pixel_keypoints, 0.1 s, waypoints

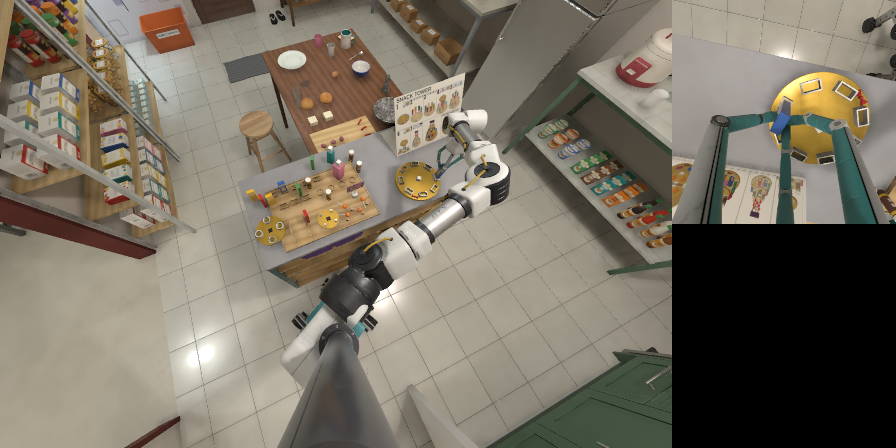R 526 -278 1109, 5 36 93, -99 10 1, 10, tips 0 -17 199, 6 6 197, -5 6 198. Base. Head -50 68. Camera 1041, -1 -37 -93

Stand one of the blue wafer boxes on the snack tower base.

R613394513604417512601417511t500513496i493492497m507489495 B500500500 E500500
